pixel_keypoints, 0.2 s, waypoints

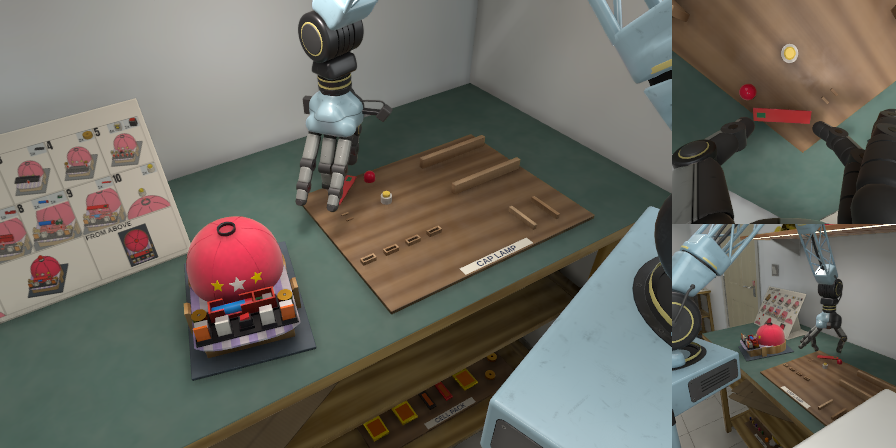R 11 -108 1048, 7 76 65, -37 63 -69, 80, tips 0 -53 176, 30 122 159, 0 50 178, -30 124 157. Camera 656, -6 -76 -64

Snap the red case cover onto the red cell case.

R500341502514399504495443500t500500501i500504496m500500500r500500500
